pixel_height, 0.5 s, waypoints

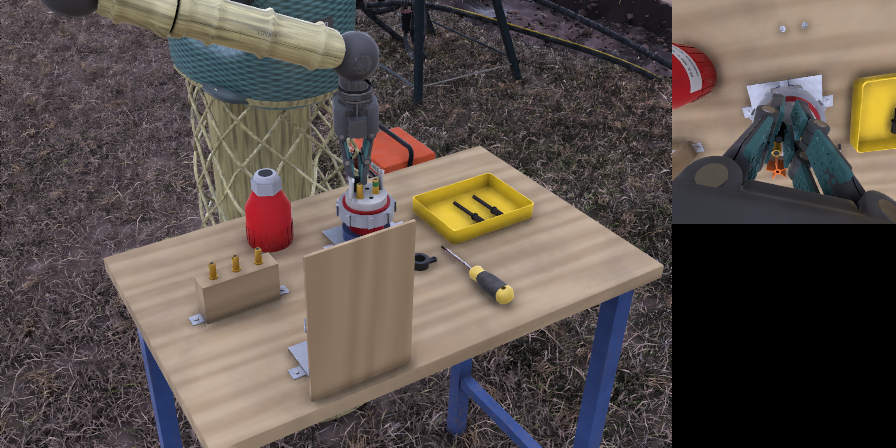R 23 776 1380, 0 100 0, 100 0 7, 11. Base. Camera 913, -1 54 84, 100 2 0

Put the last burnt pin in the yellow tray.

R362109261503494501496 B500500500
